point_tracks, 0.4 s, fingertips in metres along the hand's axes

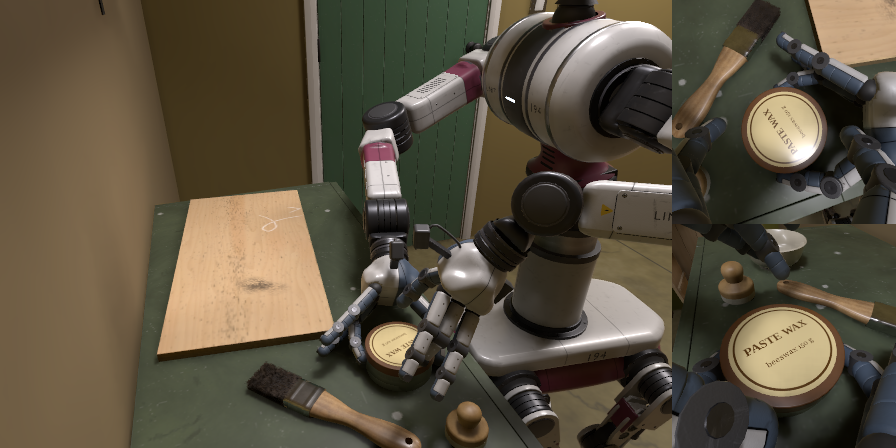R 86 179 644, 1 80 -60, -100 -4 -6, 88, tips 0 -55 145, 23 100 131, 0 50 147, -23 103 129. L 97 137 614, -60 69 41, 7 -47 88, 105, tips 0 62 145, 23 -103 129, 0 -60 146, -23 -103 129. Camera 483, -2 -88 -47
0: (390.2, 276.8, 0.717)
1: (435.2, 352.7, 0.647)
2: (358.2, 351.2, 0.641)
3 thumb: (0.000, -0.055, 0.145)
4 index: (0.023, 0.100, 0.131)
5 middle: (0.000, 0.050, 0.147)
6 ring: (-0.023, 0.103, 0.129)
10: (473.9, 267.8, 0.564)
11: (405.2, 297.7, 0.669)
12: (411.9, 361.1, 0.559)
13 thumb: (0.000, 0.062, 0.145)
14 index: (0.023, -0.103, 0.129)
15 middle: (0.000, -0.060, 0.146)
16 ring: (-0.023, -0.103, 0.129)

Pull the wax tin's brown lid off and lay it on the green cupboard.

0: (390.1, 276.8, 0.717)
1: (428.5, 352.5, 0.647)
2: (365.0, 351.2, 0.642)
3 thumb: (0.000, -0.029, 0.144)
4 index: (0.023, 0.097, 0.134)
5 middle: (0.000, 0.005, 0.137)
6 ring: (-0.023, 0.097, 0.134)
10: (466.0, 286.1, 0.578)
11: (399.7, 312.8, 0.683)
12: (405.4, 377.5, 0.572)
15 middle: (0.000, -0.061, 0.147)
